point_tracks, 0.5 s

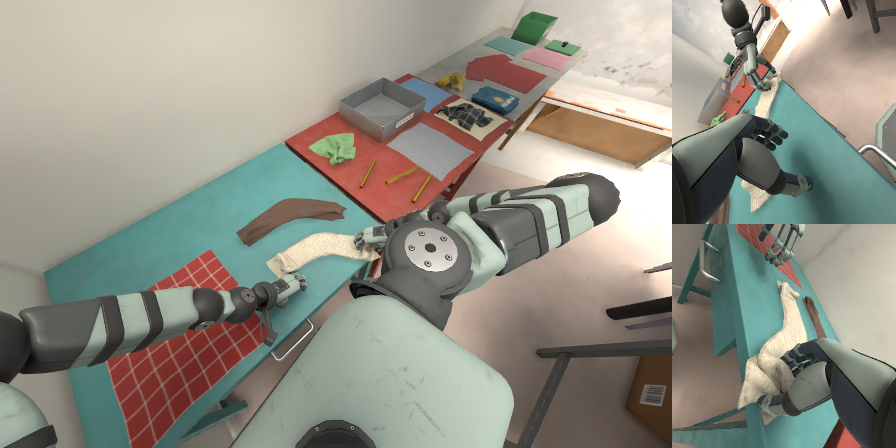R 106 80 746, -9 51 86, -99 -16 0, 49, tips 13 9 105, 17 70 105, 3 71 105, -11 70 102. L -120 203 627, -2 53 85, -69 60 -39, 59, tips 13 -4 104, 17 -75 105, 3 -75 105, -10 -75 102. Base. Head -52 58. Camera 1491, 0 -53 -85
0: (375.6, 229.7, 0.643)
1: (377.1, 248.6, 0.746)
2: (356.7, 245.3, 0.746)
3: (0.013, 0.009, 0.105)
4: (0.017, 0.070, 0.105)
5: (0.003, 0.071, 0.105)
6: (-0.011, 0.070, 0.102)
10: (284.5, 282.2, 0.525)
11: (280.9, 305.9, 0.612)
12: (302.5, 285.3, 0.643)
13: (0.013, -0.004, 0.104)
14: (0.017, -0.075, 0.105)
15: (0.003, -0.075, 0.105)
16: (-0.010, -0.075, 0.102)
base: (0.000, 0.000, 0.000)
head: (-0.907, 1.012)

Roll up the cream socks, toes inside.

0: (373.3, 229.5, 0.643)
1: (374.7, 248.6, 0.746)
2: (354.6, 245.2, 0.746)
5: (0.003, 0.070, 0.105)
6: (-0.011, 0.069, 0.102)
